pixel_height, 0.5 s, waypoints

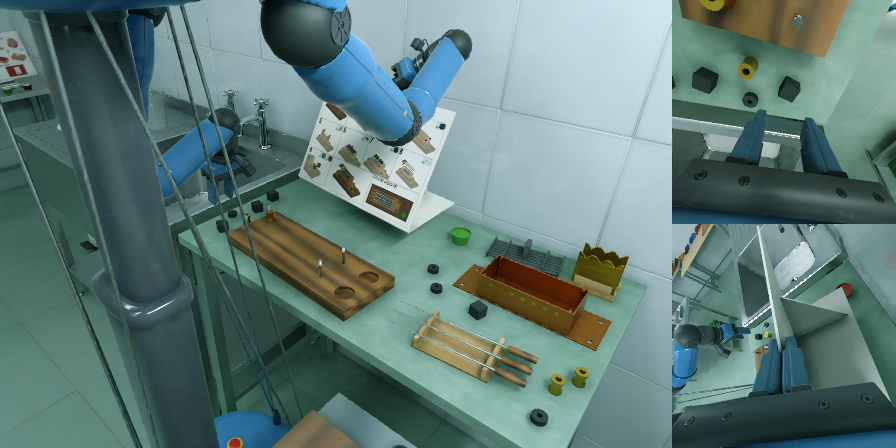R 117 353 1235, -72 62 31, 66 50 56, 7. L -313 595 1147, -20 96 18, -66 0 -75, 42. Base. Camera 704, 0 51 86, 100 0 0

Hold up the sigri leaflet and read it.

R370109318497495503493 L220195110 B500500499
